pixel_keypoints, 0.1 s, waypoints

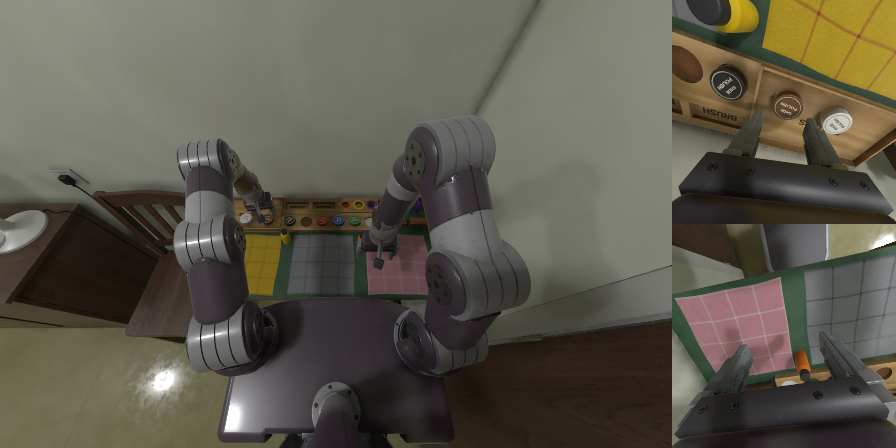R 128 102 754, 0 53 85, -100 0 0, 94. L -288 -49 929, -2 35 94, -99 13 -7, 57. Base. Head 0 58. Camera 845, 0 -53 -85

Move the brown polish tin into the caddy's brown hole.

R543518501 L420465517420486514438482515 B500500501 E504497
